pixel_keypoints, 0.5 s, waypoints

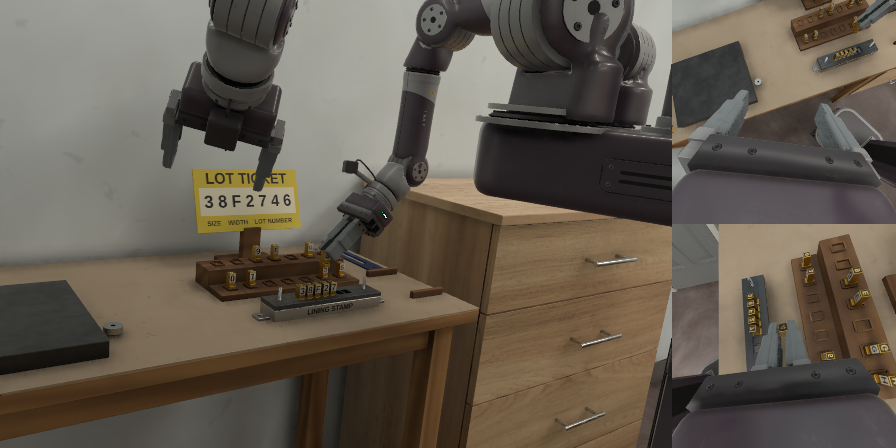R -10 48 1112, -67 70 -26, -56 -23 80, 12. L -138 -68 698, -30 56 77, 95 24 19, 94. Base. Camera 1147, 10 -97 -21

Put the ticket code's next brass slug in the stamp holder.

R552494462511567464505563456 L398297500428429500331391500 B500500500
